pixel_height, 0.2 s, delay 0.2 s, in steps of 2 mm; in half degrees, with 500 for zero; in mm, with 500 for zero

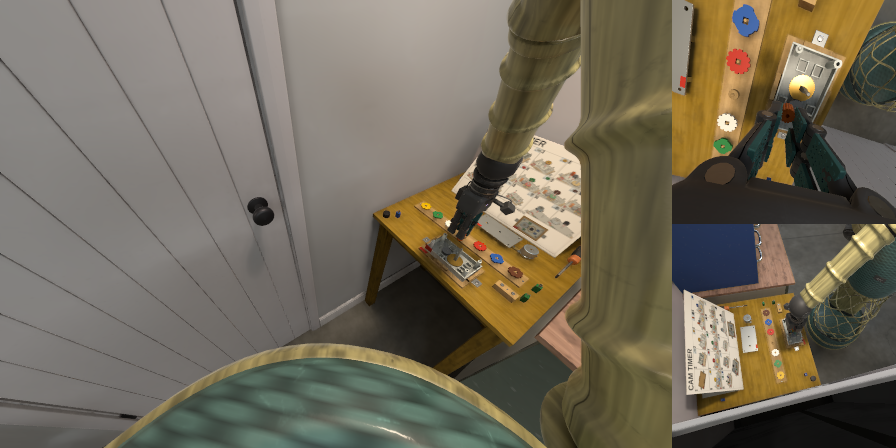R 378 501 466, 1 100 -1, -84 0 -55, 16. Camera 1413, 0 72 70, 100 0 0

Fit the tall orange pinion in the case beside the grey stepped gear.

R443230443501504501495
